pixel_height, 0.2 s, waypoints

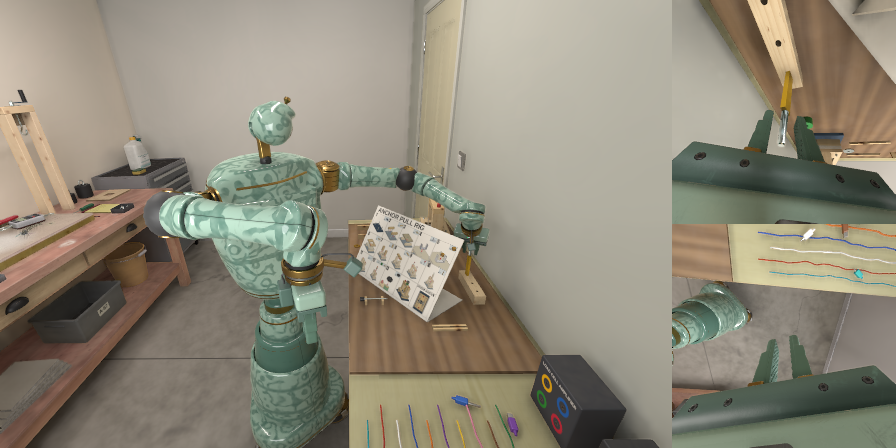R -67 412 439, 0 100 0, 28 0 -96, 17. L 485 605 1041, 23 90 37, -85 0 53, 30. Base. Camera 765, -2 41 91, 100 5 0

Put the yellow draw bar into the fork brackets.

R309330353 L469249160500500500500 B500500500
